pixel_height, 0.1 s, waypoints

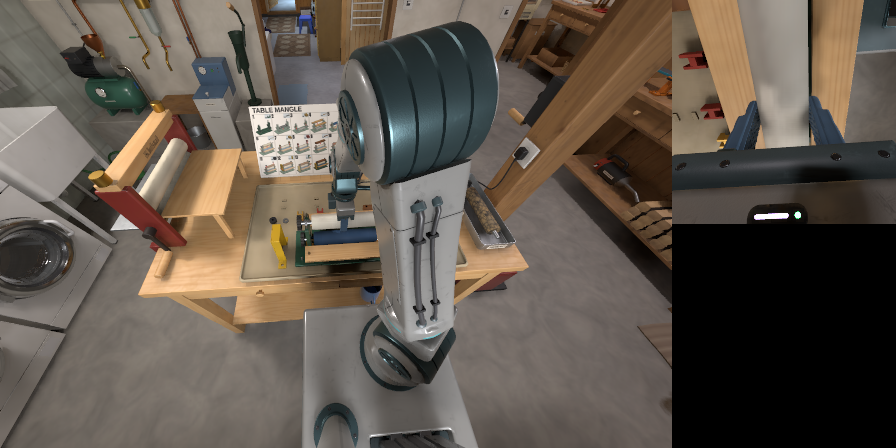R 22 567 425, -1 100 0, 8 0 -100, 48. Base. Camera 741, 0 81 59, 100 0 0

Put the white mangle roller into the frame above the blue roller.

R342221164500501499490 B501500500
